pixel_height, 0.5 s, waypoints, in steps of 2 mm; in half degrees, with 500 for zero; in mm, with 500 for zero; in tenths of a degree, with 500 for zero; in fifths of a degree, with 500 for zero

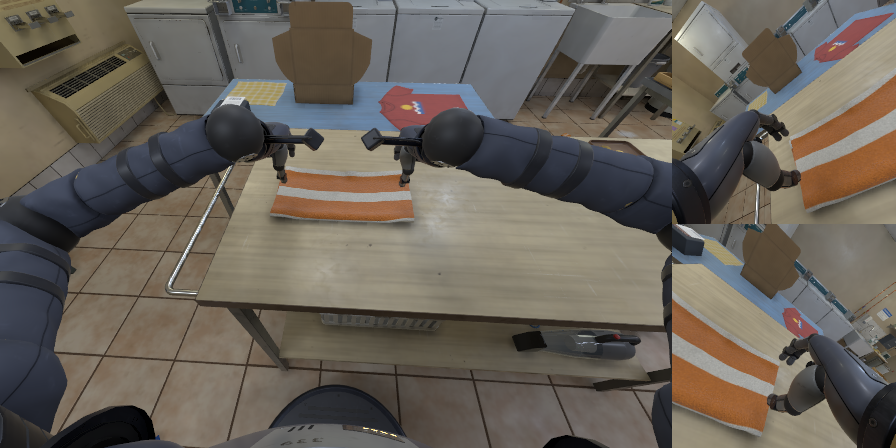R 145 343 448, 1 97 25, 6 -25 97, 56, tips 15 11 125, 24 82 126, 6 82 125, -10 40 66, -21 39 59. L -112 344 461, 2 97 26, -5 26 -97, 56, tips 15 -11 125, 24 -82 125, 6 -83 126, -10 -40 66, -21 -39 60. Base. Head 3 50. Camera 1337, 0 77 64, 100 0 0

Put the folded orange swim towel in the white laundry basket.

R405189494495500500501t500500500r500500500l501501499 L280185494495500501499i500499500r500500500l500500500 B500500500
